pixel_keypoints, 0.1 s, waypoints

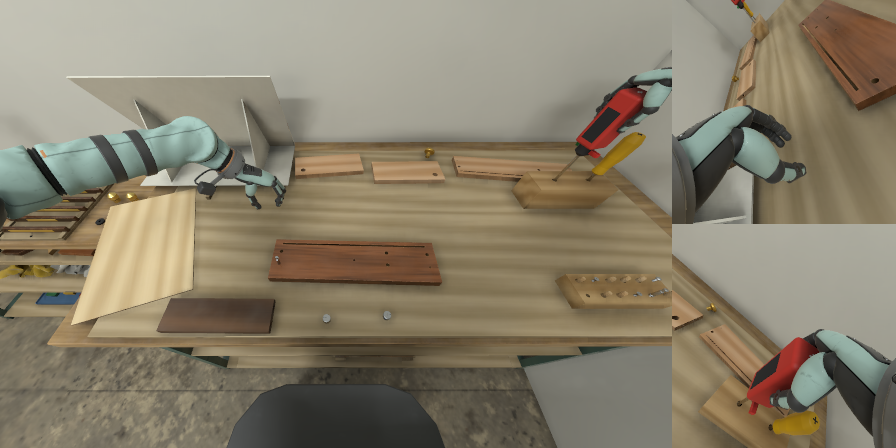R 546 -206 464, -11 58 81, 0 -81 59, 35, tips 2 16 103, 16 62 105, 4 65 105. L -169 -51 581, -2 65 76, -95 22 -22, 34, tips 13 -16 105, 18 -62 105, 4 -63 105. Base. Head 0 42. Camera 480, 0 -62 -79

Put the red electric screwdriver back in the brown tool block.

R846244510776357518762341499t512544480i501472489m500480493 L419407498419472497443465500t500500500i500500500m500500500 B500500500 E501500
